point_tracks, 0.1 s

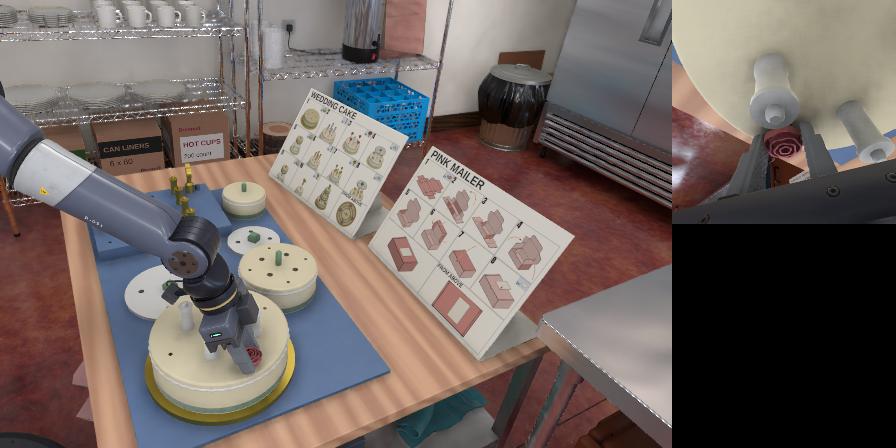R -141 214 808, 27 81 51, 1 -54 84, 35. Base. Camera 1502, 9 -84 -53
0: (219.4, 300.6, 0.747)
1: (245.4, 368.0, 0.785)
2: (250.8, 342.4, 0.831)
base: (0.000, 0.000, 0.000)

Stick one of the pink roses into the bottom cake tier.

0: (219.3, 301.1, 0.747)
1: (244.7, 371.3, 0.781)
2: (251.3, 340.6, 0.837)
